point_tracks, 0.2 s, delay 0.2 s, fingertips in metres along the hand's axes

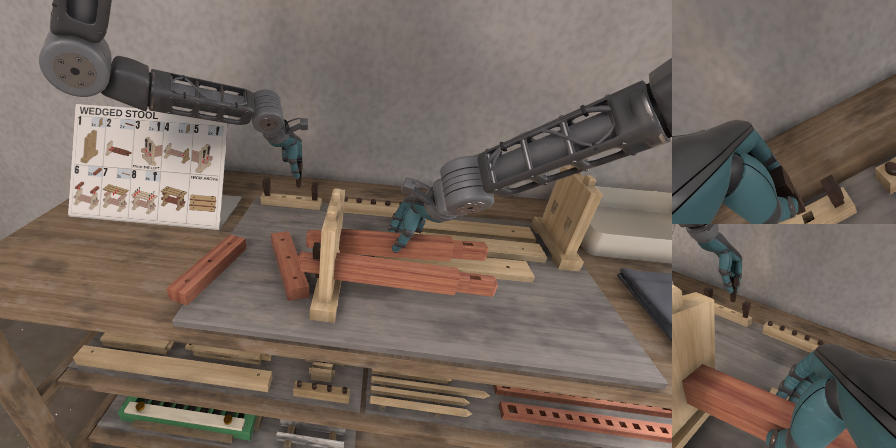R 123 34 767, -37 78 51, 6 -52 85, 25, tips 15 27 124, 23 67 125, 6 67 125, -10 43 56. L -105 -142 1033, 13 85 51, -12 52 -85, 0, tips 15 -35 124, 17 -55 125, 6 -45 63, -10 -43 56. Base. Camera 544, 4 -85 -52
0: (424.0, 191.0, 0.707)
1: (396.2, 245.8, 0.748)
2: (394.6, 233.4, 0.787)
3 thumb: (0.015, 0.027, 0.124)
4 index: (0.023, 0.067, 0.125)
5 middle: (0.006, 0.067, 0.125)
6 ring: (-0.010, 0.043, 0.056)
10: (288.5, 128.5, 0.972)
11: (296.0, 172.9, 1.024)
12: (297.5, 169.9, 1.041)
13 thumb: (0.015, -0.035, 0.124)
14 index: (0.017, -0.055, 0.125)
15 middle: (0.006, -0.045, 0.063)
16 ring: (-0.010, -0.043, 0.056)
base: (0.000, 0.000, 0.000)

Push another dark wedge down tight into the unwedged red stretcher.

0: (424.1, 190.5, 0.706)
1: (396.0, 243.2, 0.754)
2: (395.0, 235.0, 0.780)
3 thumb: (0.017, 0.042, 0.120)
4 index: (0.022, 0.058, 0.122)
5 middle: (0.006, 0.061, 0.123)
10: (285.4, 127.9, 0.955)
11: (293.7, 172.9, 1.008)
12: (295.3, 169.9, 1.024)
13 thumb: (0.016, -0.048, 0.120)
14 index: (0.018, -0.042, 0.120)
15 middle: (0.006, -0.045, 0.064)
